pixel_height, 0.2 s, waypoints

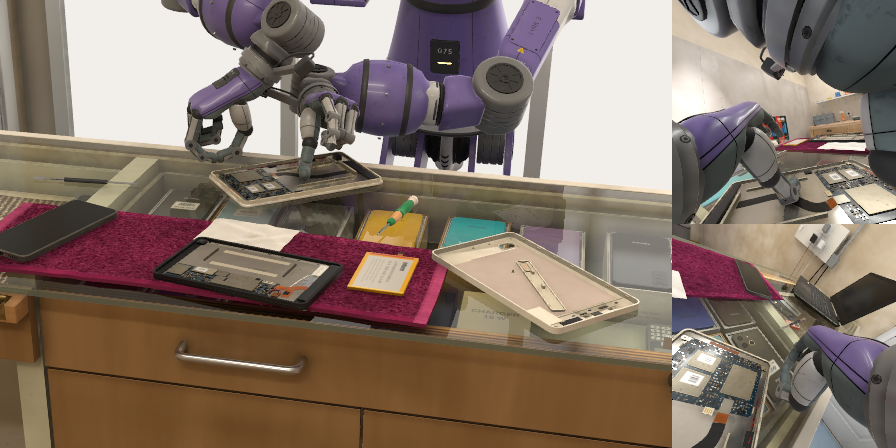R -161 528 1450, -6 100 -2, -96 -7 -29, 0, tips 18 40 106, 20 51 108, 7 44 67, -10 41 60. L -14 493 1387, -10 57 -81, -43 71 55, 48, tips 13 -3 119, 15 -89 124, 6 -43 74, -10 -40 66. Camera 538, 1 39 92, 100 -2 0

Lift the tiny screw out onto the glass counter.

R214154024500500500501t501503499i500497498m500500500r500500500 L317159041500500499509t496508499i500500500m500500500r500500500
